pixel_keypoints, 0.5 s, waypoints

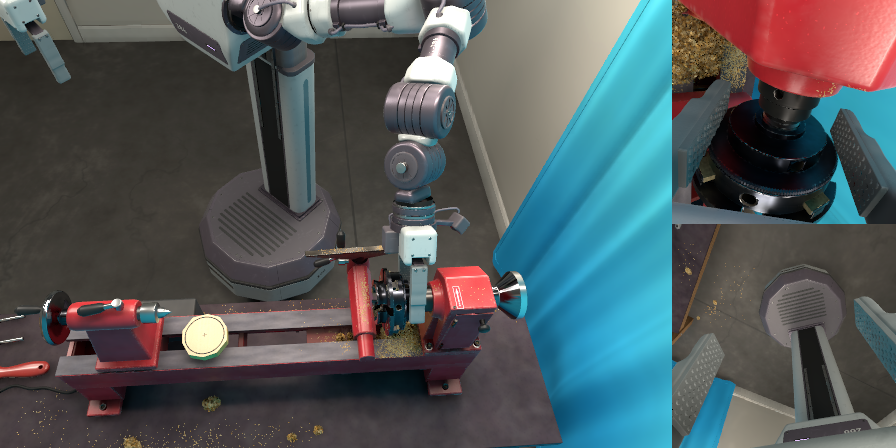R -517 -290 851, -3 56 83, -75 -56 35, 104. L 119 128 768, 2 96 29, 6 29 -96, 79. Camera 987, 3 -56 -83

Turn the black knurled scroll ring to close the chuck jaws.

R173158499228278499191232499 L569506555579621510569615488
